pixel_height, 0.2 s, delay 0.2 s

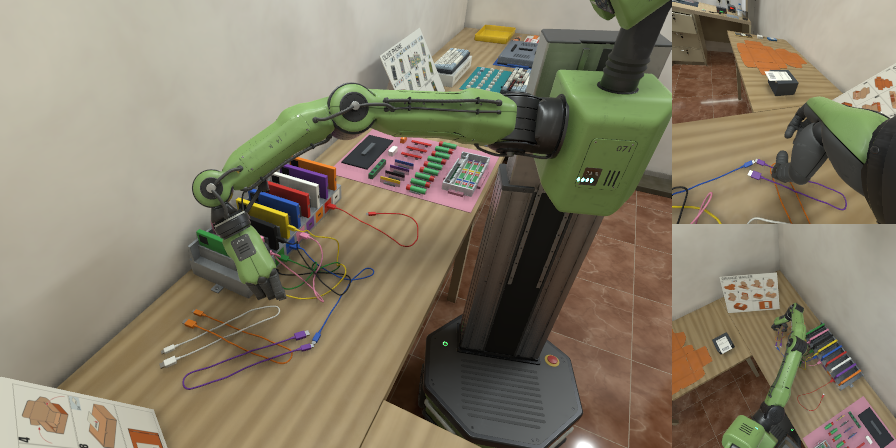R -123 610 565, 28 95 13, 35 2 -94, 13, tips 17 27 106, 18 67 108, 7 44 74, -10 40 66. Base. Camera 789, -2 63 78, 100 2 0

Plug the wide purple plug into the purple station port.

R281301136500500500501t499500500i500499500m499500499r500501499 B500500500
